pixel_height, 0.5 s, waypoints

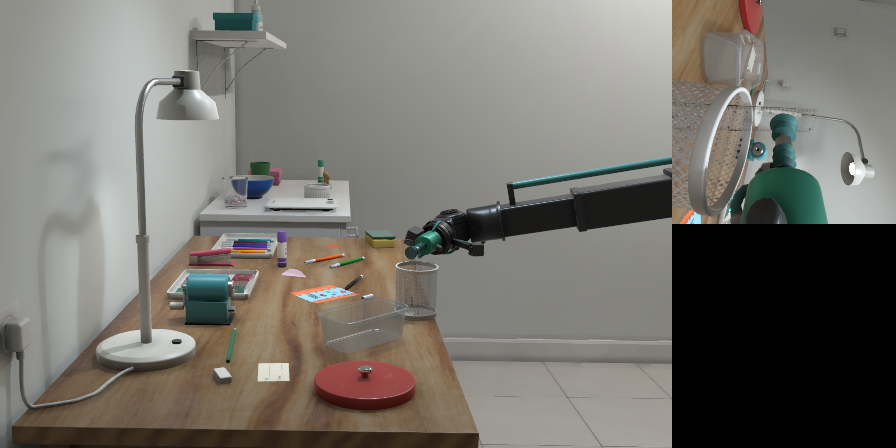R 144 323 1419, -53 9 -85, 25 -94 -25, 40. Camera 451, 0 19 98, 100 -1 0

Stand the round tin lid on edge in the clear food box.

R426247142500500500500
